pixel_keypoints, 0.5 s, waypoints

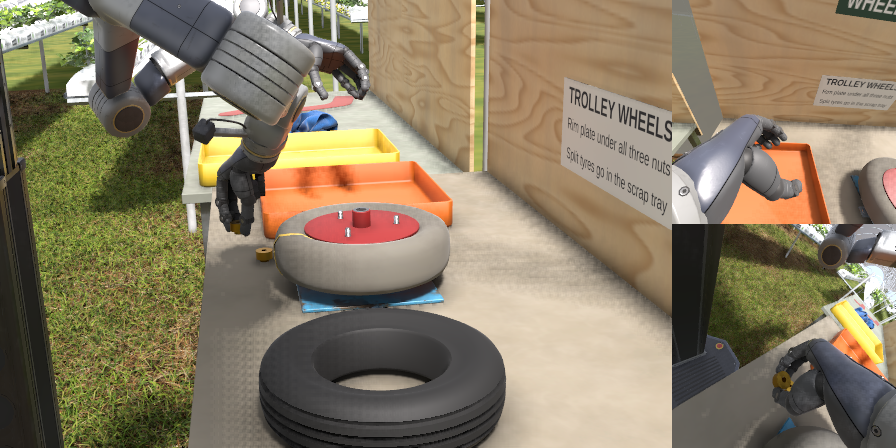R -149 2 1315, 3 96 28, -54 -23 81, 19, tips 15 31 124, 24 65 125, 6 65 125, -10 43 56, -22 42 50. L 13 -246 1558, 32 87 -38, -92 20 -34, 63, tips 15 -8 124, 21 -86 125, 4 -86 125, -12 -87 122, -28 -89 109. Base. Camera 457, -3 -96 -29

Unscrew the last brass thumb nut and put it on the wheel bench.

R402450513409562518403556509t504527490i498487496m500487494r500500500l500500500 L486222500484304499528294500t500500500i500500500m500500500l500500500 B500500500
